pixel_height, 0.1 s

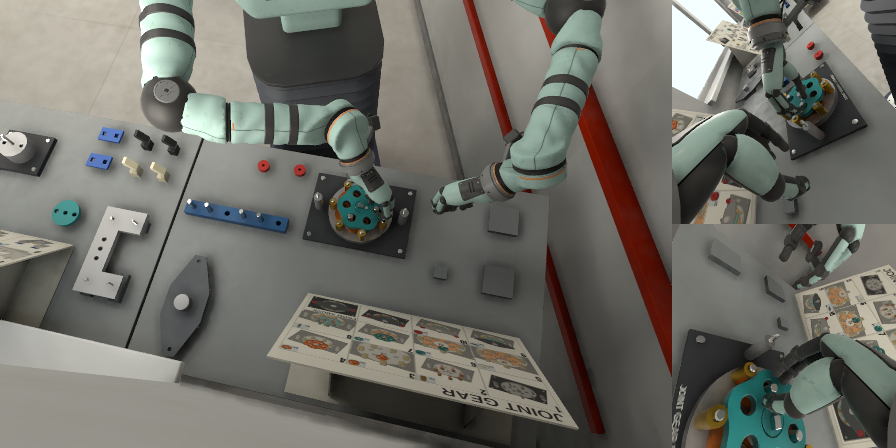R 58 862 371, -1 100 -6, 61 -4 -79, 19, tips 13 23 105, 20 55 106, 6 55 105. L 193 805 341, 0 100 0, 99 0 14, 22, tips 13 -15 104, 13 -63 105, 5 -37 63. Base. Camera 924, -3 93 36, 100 3 0

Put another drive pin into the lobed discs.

R374203071500503500501t500500500i500501500m500500499 L450207119500500500499t500499500i500501500m500500500 B500500500
